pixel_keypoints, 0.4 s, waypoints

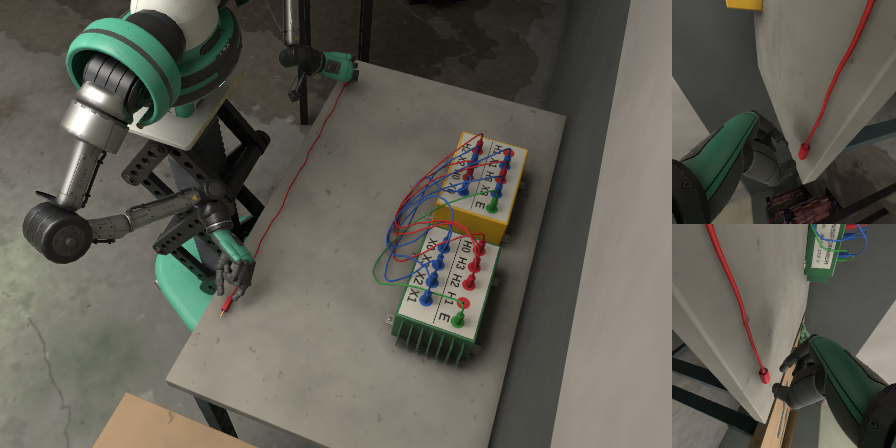R -236 151 1320, -29 96 6, 94 30 -18, 9, tips 15 29 124, 15 64 126, 6 43 74, -10 40 66, -21 39 60. L 32 -434 1735, 26 -21 94, -93 -31 19, 10, tips 15 -29 124, 15 -65 125, 6 -43 74, -10 -40 66, -21 -40 59. Base. Camera 1209, 1 -58 -82

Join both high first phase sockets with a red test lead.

R409533517390607516399611517t500500500i500500500m500500499r500500500l500500500 L502286515504285515517290514t500500500i499500500m500500500r500500500l500500500 B500500500
